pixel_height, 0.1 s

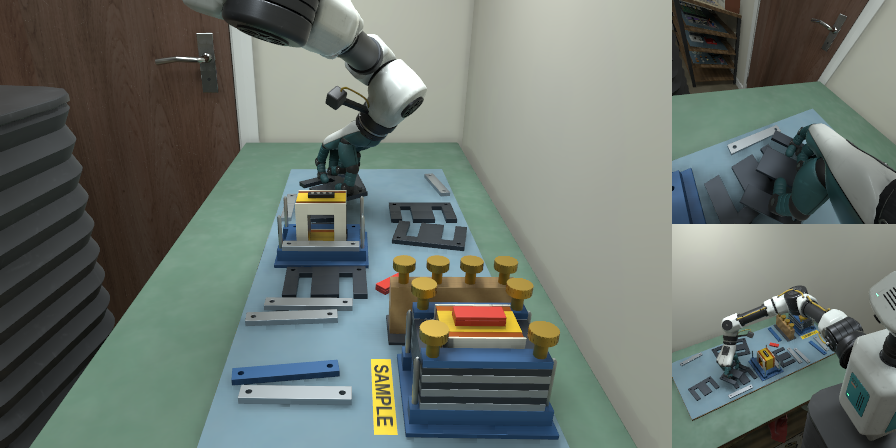R -12 345 912, -21 97 -13, -52 0 85, 20, tips 17 23 107, 17 71 108, 6 45 63, -11 43 56, -22 42 51. Base. Camera 398, -1 41 91, 100 1 0

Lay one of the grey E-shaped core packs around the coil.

R331189054500493500485t502519492i503483492m500500500r500500500l500500500 B500500500
